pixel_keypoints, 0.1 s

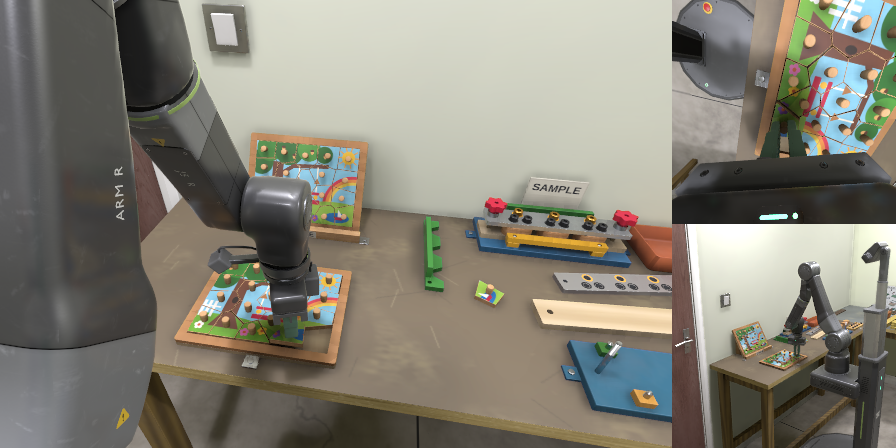R -72 161 595, -2 80 60, -18 -59 79, 10. Base. Camera 1331, 2 -80 -60

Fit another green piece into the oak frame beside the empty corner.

R449573509455661515453646501 B500500500
